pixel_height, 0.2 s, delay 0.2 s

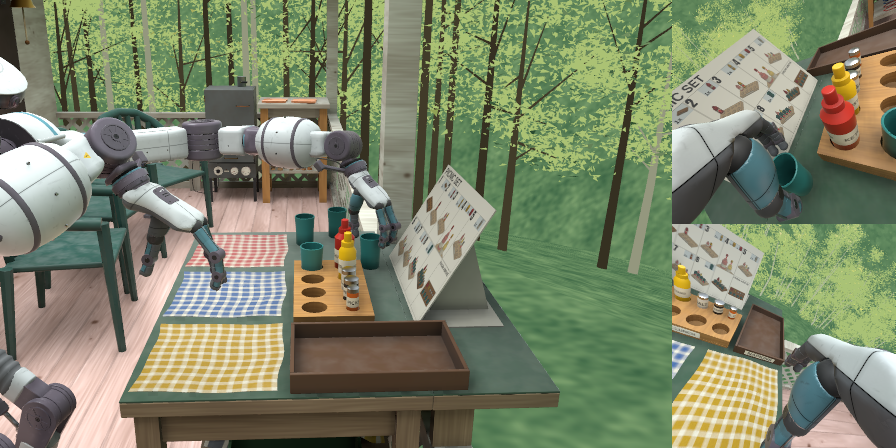R -271 435 1043, 0 100 0, 97 0 -26, 119, tips 21 -14 152, 30 130 154, 6 130 155. L 96 546 1567, -1 100 2, -76 -2 65, 77, tips 22 -9 153, 34 -107 155, 9 -107 155. Base. Camera 633, 0 31 95, 100 -1 0

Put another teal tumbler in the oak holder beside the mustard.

R181271198 L369238079500500500500t500500500i500500500m500500500
